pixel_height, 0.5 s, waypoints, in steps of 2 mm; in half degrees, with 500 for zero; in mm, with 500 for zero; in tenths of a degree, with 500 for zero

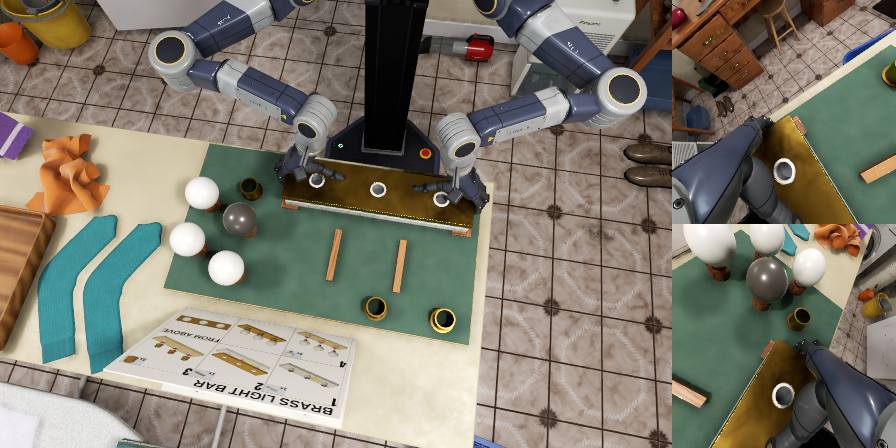R -106 949 443, 38 91 -15, -90 41 18, 96, tips 15 -36 107, 21 130 107, 4 131 108, -12 130 104, -31 124 84. L 199 949 385, -42 91 -1, -90 -41 17, 96, tips 15 36 106, 21 -130 107, 4 -131 108, -12 -130 104, -30 -124 84. Base. Camera 1895, -5 94 33, 100 6 0

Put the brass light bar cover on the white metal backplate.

R316183465499500498500t500500500i500494504m500490505r501497502l500500499 L439202465499500502500t499500500i499506504m499510504r500502502l500499499 B500500500
